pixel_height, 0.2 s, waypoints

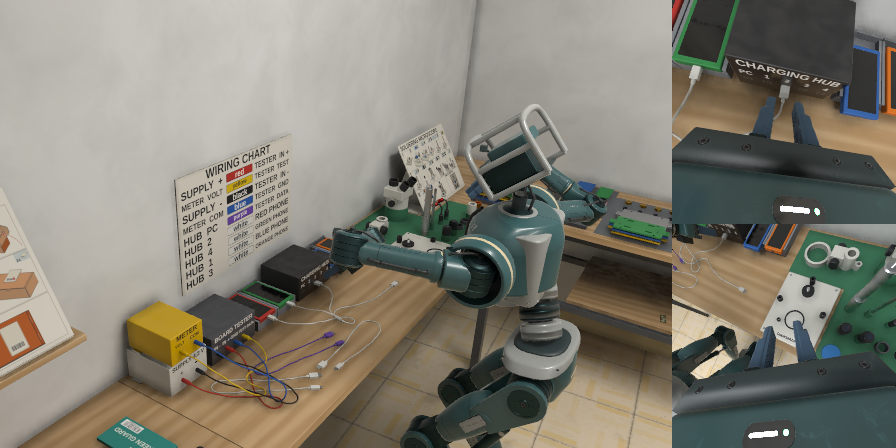R 491 828 2045, -67 74 -5, -7 1 100, 26. L 25 1002 1774, -56 75 35, 54 1 84, 25. Base. Camera 1087, 2 43 90, 100 -4 0

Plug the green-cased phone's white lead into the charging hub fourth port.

L331272085500505500500 B500500500
